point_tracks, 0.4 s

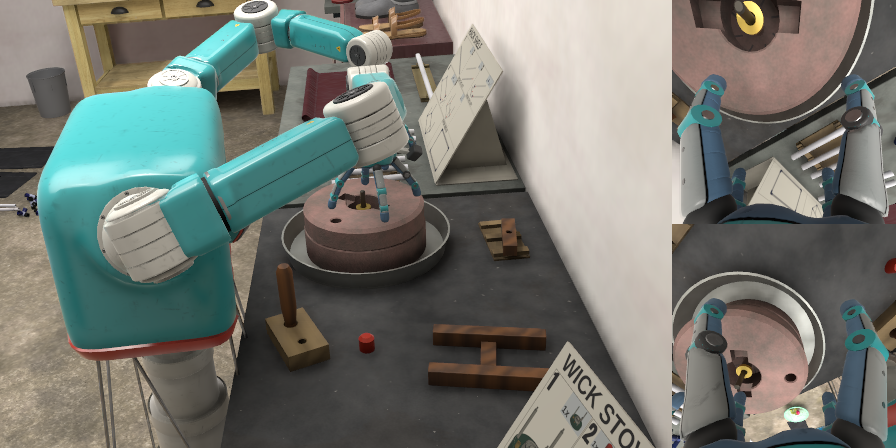R 70 -46 1400, 7 88 47, -98 15 -13, 126, tips 0 -79 120, 78 0 120, 0 79 120, -78 0 120. L 84 -151 1598, 9 88 48, -98 16 -12, 126, tips 0 79 120, 79 0 119, 0 -79 120, -78 0 120. Base. Camera 785, -8 -88 -47
0: (370.2, 136.3, 1.344)
1: (412.3, 191.8, 1.410)
2: (334.4, 203.4, 1.391)
3: (0.000, -0.079, 0.120)
4: (0.078, 0.000, 0.120)
5: (0.000, 0.079, 0.120)
6: (-0.078, 0.000, 0.120)
10: (371.4, 95.5, 1.541)
11: (340.8, 155.8, 1.590)
12: (409.1, 145.3, 1.607)
13: (0.000, 0.079, 0.120)
14: (0.079, 0.000, 0.119)
15: (0.000, -0.079, 0.120)
16: (-0.078, 0.000, 0.120)
base: (0.000, 0.000, 0.000)

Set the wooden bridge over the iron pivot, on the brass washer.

0: (369.8, 136.1, 1.343)
1: (411.9, 191.6, 1.409)
2: (334.0, 203.3, 1.390)
5: (0.000, 0.079, 0.119)
10: (371.1, 95.3, 1.541)
11: (340.5, 155.6, 1.589)
12: (408.8, 145.1, 1.607)
14: (0.079, 0.000, 0.120)
16: (-0.079, 0.000, 0.120)
base: (-0.008, 0.005, -0.081)
